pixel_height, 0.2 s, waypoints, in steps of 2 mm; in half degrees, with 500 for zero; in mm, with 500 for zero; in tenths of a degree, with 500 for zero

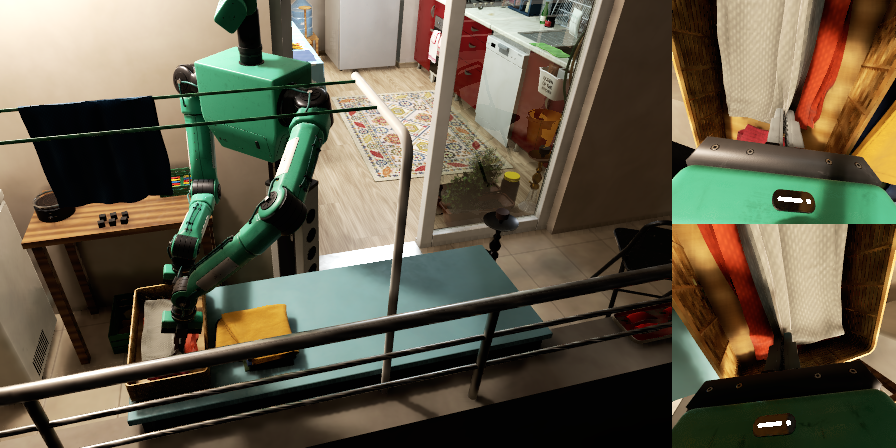R -511 1166 1223, -26 96 -6, -94 -26 -23, 3. L -459 1169 1022, -25 97 -6, 94 25 22, 4. Base. Camera 2013, 0 58 82, 100 -1 0

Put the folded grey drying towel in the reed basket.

R178297422501500498497 L178345421501500497497 B500500500
